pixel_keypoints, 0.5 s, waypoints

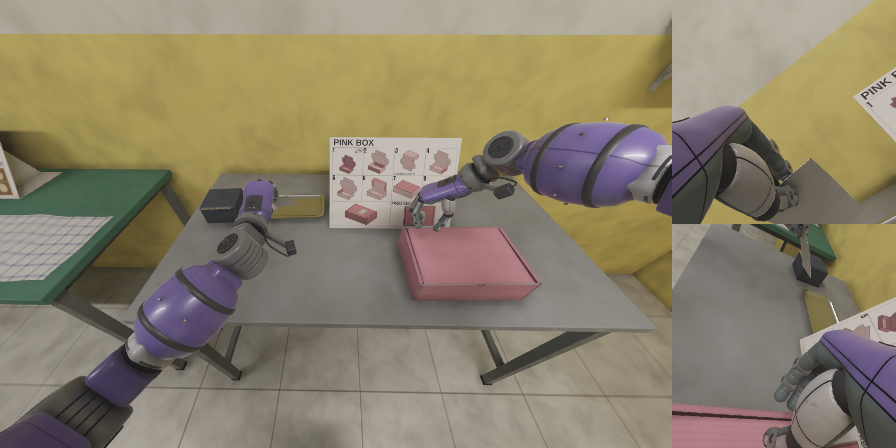R 235 2 579, 4 77 64, -91 -24 34, 26, tips 15 27 125, 21 68 125, 4 68 125, -13 68 122. L -162 -66 586, -4 -8 100, 3 100 9, 0, tips 15 -41 124, 21 -53 125, 4 -51 125, -13 -51 120. Base. Head 0 45. Camera 580, 0 -71 -71

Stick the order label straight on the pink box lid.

R602438500598503503583497498t500500500i500500500m500499500r500500500 L517483414512486432512474432t501490497i500507497m500505497r501501500 B500500500
